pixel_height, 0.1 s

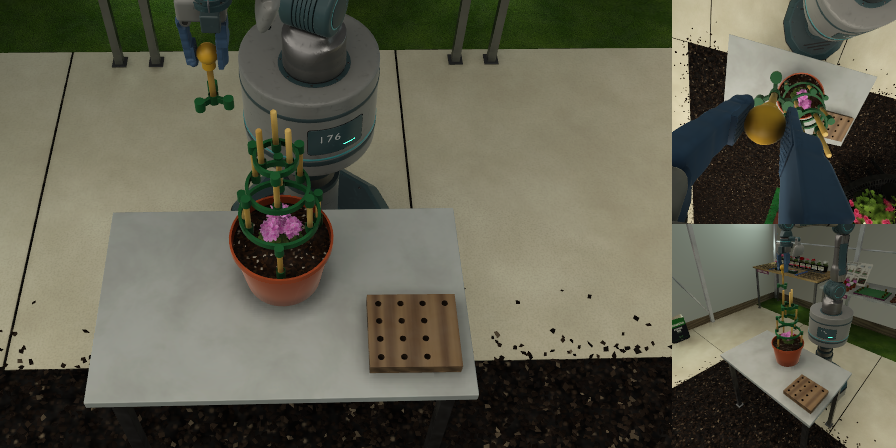R -192 1046 1102, -1 100 1, 100 1 -1, 35. Base. Camera 1657, 1 82 58, 100 -2 0

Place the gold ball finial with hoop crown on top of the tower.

R238059640499506499490 B500500500
